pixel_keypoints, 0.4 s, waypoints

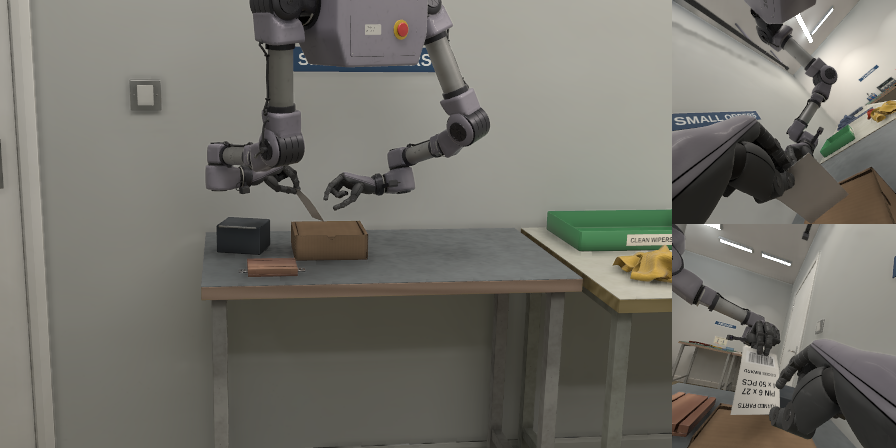R -12 -64 2663, -68 70 -22, -73 -69 4, 12, tips 15 28 124, 22 66 125, 5 44 74, -11 40 66, -27 38 60. L -117 -100 2597, 69 54 48, -58 81 -8, 0, tips 15 -40 123, 21 -51 125, 5 -51 125, -12 -43 55, -28 -40 51. Base. Camera 671, 1 -98 -22

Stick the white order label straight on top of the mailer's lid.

R523423500t500500500i500500500m500500500r500500500l500500500 L427409500456450500460441500t501491496i499507497m500505498r500500500l500501501 B500500479
